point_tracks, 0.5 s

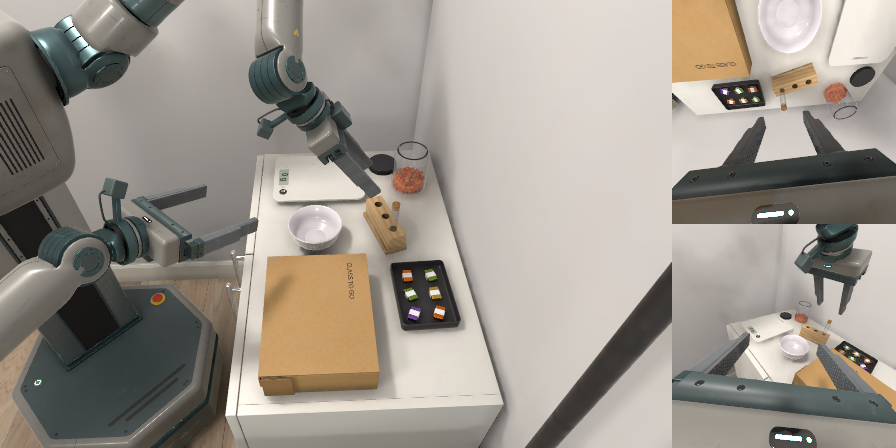R -197 -28 829, 60 -28 75, 77 46 -45, 125. L 60 -90 878, 57 52 63, -12 -71 70, 70. Camera 765, 0 -70 -71
0: (163.8, 226.3, 0.739)
1: (197.2, 189.7, 0.862)
2: (251.6, 226.1, 0.796)
10: (330.0, 133.7, 0.803)
11: (363.2, 160.1, 0.910)
12: (371.5, 190.7, 0.847)

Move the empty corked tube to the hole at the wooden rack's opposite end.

0: (164.3, 226.2, 0.739)
1: (197.7, 189.8, 0.862)
2: (252.0, 226.2, 0.796)
10: (328.3, 130.2, 0.797)
11: (361.7, 157.1, 0.904)
12: (370.2, 187.7, 0.841)
